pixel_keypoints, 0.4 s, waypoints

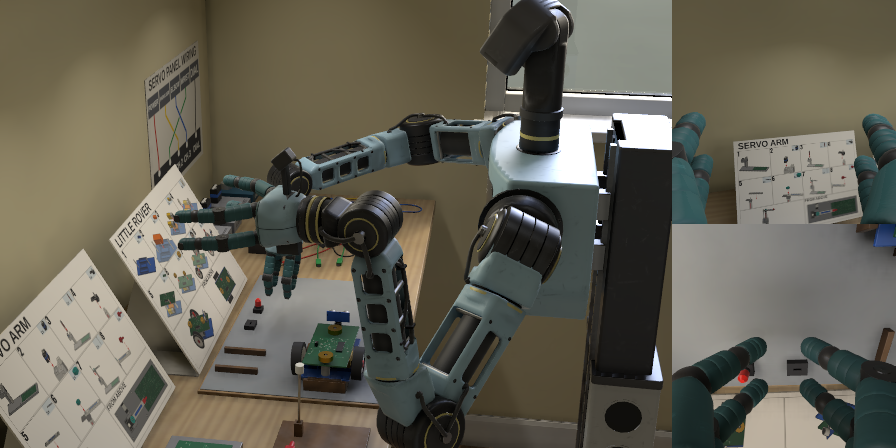R -109 122 2070, -10 92 38, -17 36 -92, 24, tips 19 -20 131, 19 20 131, -19 20 131, -19 -21 131. L -162 -16 1368, -93 -7 37, 37 -37 85, 112, tips 19 66 131, 19 -66 131, -19 -66 131, -19 66 131. Base. Camera 980, 0 -93 -37

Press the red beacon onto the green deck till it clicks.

R421511532414584531411596534t500500500i500499500m500499500r500500500 L459490500398454500351509500 B500500500
